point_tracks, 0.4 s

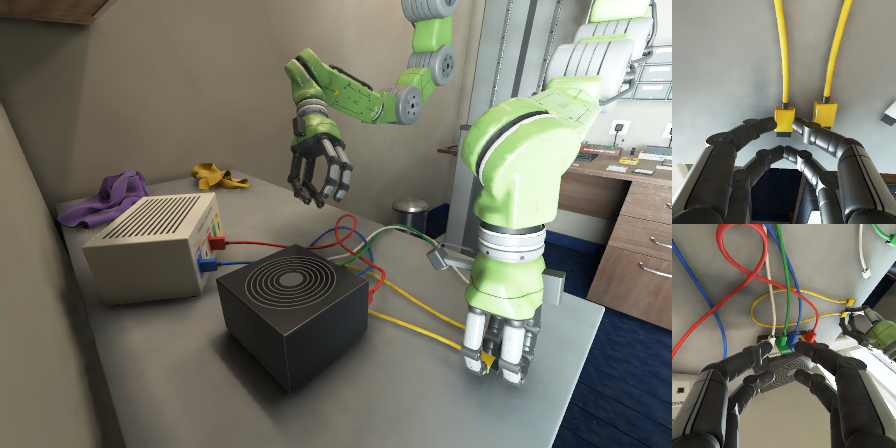R -25 -51 547, 12 96 -23, 80 -24 -55, 23, tips 19 -20 147, 18 19 146, -18 19 146, -18 -20 146. L 199 168 368, 12 94 32, 70 -31 65, 14, tips 19 15 146, 18 -15 146, -18 -4 145, -18 5 145. Base. Camera 325, -2 -91 -41
0: (314.0, 134.4, 0.575)
1: (312.0, 198.0, 0.559)
2: (330.7, 191.1, 0.535)
3: (0.019, -0.020, 0.147)
4: (0.018, 0.019, 0.146)
5: (-0.018, 0.019, 0.146)
6: (-0.018, -0.020, 0.146)
10: (506.4, 273.9, 0.330)
11: (505.1, 354.2, 0.379)
12: (495.3, 371.1, 0.357)
13: (0.019, 0.015, 0.146)
14: (0.018, -0.015, 0.146)
15: (-0.018, -0.004, 0.145)
16: (-0.018, 0.005, 0.145)
base: (0.000, 0.000, 0.000)

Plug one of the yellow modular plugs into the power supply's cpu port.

0: (312.8, 137.9, 0.570)
1: (321.0, 200.9, 0.548)
2: (339.2, 190.3, 0.525)
4: (0.018, 0.020, 0.146)
5: (-0.018, 0.020, 0.146)
10: (504.8, 237.2, 0.325)
11: (493.3, 327.1, 0.370)
12: (484.6, 334.0, 0.359)
13: (0.019, -0.005, 0.136)
14: (0.018, 0.015, 0.130)
15: (-0.018, 0.023, 0.127)
16: (-0.018, -0.022, 0.128)
